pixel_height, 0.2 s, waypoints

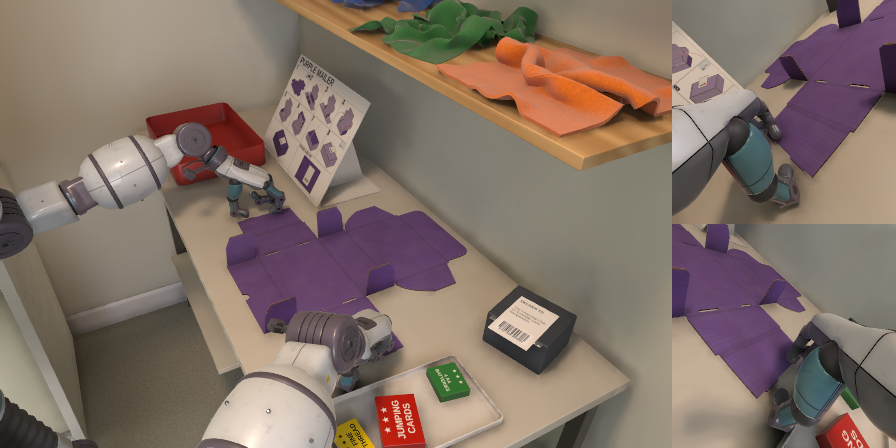R 49 774 656, 8 99 11, 61 -14 78, 30, tips 24 24 134, 24 93 137, 9 55 93. L -202 775 1146, 13 99 1, -99 13 -4, 29, tips 24 -24 134, 24 -93 137, 8 -55 93. Base. Camera 779, -1 58 82, 100 1 0

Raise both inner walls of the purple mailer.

R365363002500500500501t500499501i500500499m500500500 L259214003500500500501t500502502i500501500m500500500
